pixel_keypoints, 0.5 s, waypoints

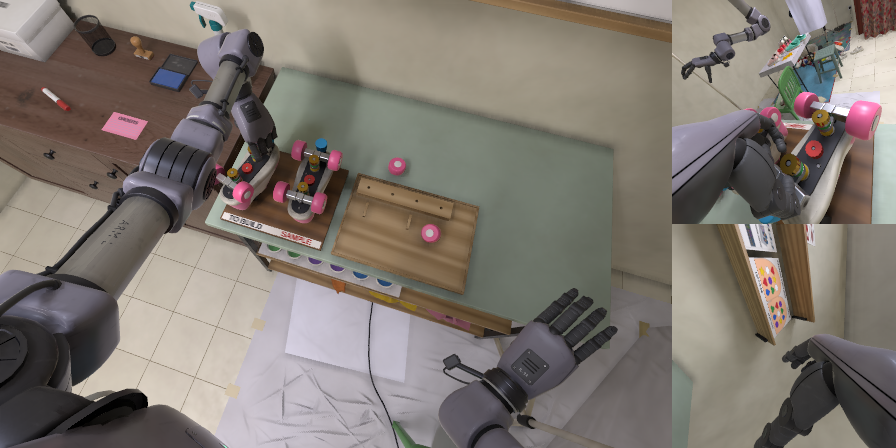R 369 165 547, 82 -18 54, 18 -82 -54, 96, tips 15 -12 123, 26 105 124, 5 106 125, -16 106 122, -40 102 103. L -198 -186 830, 0 36 93, -50 -81 31, 19, tips 16 -22 108, 23 -69 109, 5 -43 74, -11 -40 66, -27 -37 59. Base. Head 33 69. Camera 869, 0 -36 -93

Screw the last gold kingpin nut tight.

R683689500t500500500m500500500r500500500 L407340500414380500425396500t500501500i500499500m500499501r500500500l500500500 E499500
